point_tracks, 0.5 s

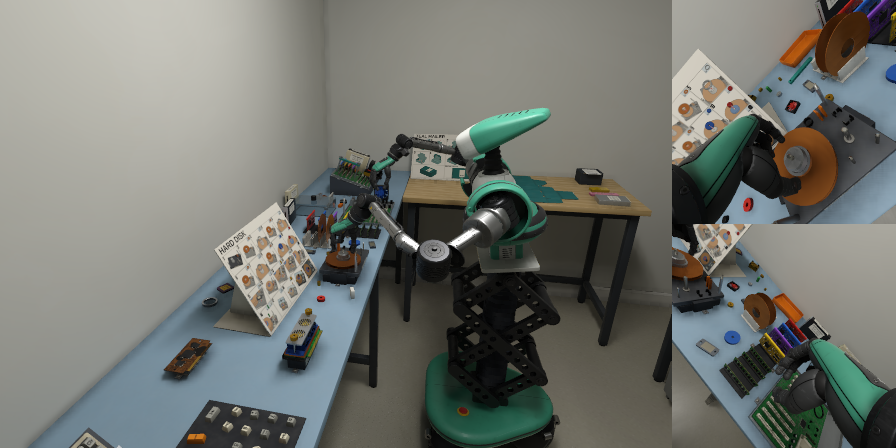R 198 -164 1903, 2 93 36, -100 6 -8, 17, tips 15 31 124, 24 63 125, 6 63 125, -10 40 66, -21 40 59. L 25 89 1558, 3 93 36, 91 13 -40, 39, tips 14 -9 125, 15 -84 126, 6 -44 70, -10 -42 61, -22 -40 55. Base. Camera 762, -2 -93 -37
0: (379.9, 159.5, 1.860)
1: (383.7, 185.9, 1.905)
2: (375.4, 186.3, 1.902)
3: (0.015, 0.031, 0.124)
4: (0.024, 0.063, 0.125)
5: (0.006, 0.063, 0.125)
6: (-0.010, 0.040, 0.066)
7: (-0.021, 0.040, 0.059)
10: (341.2, 216.4, 1.515)
11: (349.5, 248.5, 1.547)
12: (334.6, 246.1, 1.570)
13: (0.014, -0.009, 0.125)
14: (0.015, -0.084, 0.126)
15: (0.006, -0.044, 0.070)
16: (-0.010, -0.042, 0.061)
17: (-0.022, -0.040, 0.055)
base: (0.000, 0.000, 0.000)

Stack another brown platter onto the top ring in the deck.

0: (351.0, 166.0, 1.804)
1: (355.3, 193.3, 1.846)
2: (346.8, 193.2, 1.849)
10: (355.8, 202.1, 1.412)
11: (363.8, 237.2, 1.441)
12: (348.6, 234.2, 1.469)
13: (0.015, -0.010, 0.125)
14: (0.015, -0.083, 0.126)
15: (0.006, -0.044, 0.073)
16: (-0.010, -0.042, 0.064)
17: (-0.022, -0.040, 0.058)
